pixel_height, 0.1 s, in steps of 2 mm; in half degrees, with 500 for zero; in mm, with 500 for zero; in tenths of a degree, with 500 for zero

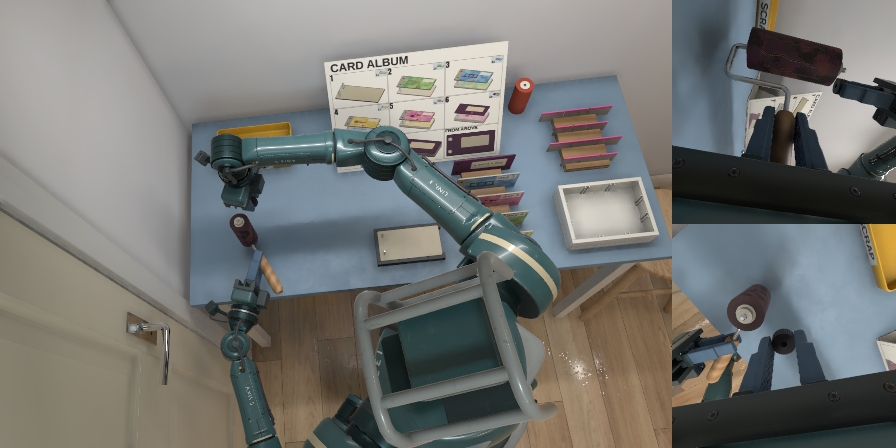R -274 1132 520, 1 100 -1, 23 1 97, 24. L -269 1225 415, 21 2 98, 0 -100 2, 21. Base. Camera 2119, -7 93 37, 100 7 0

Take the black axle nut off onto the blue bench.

R267192483500501500477 L258257448500500500479 B500500500
